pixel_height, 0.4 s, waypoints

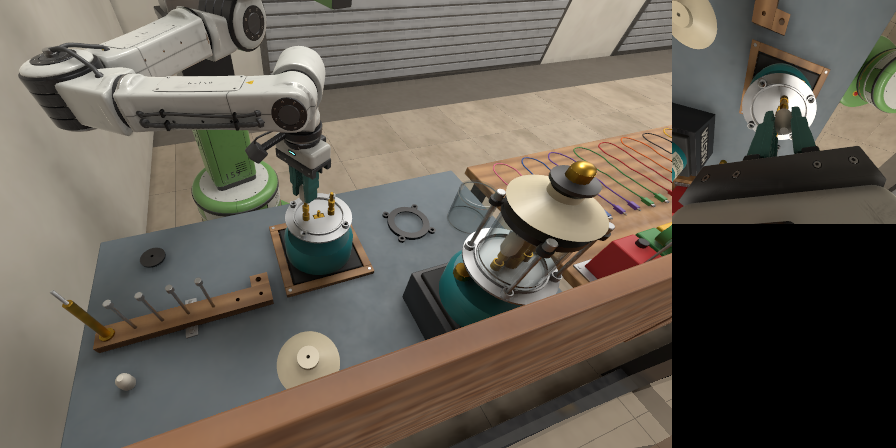R -47 426 466, 0 100 1, -75 0 66, 23. Base. Camera 637, 3 75 67, 100 -4 0

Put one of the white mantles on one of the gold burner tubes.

R304197192500500500499 B500500500
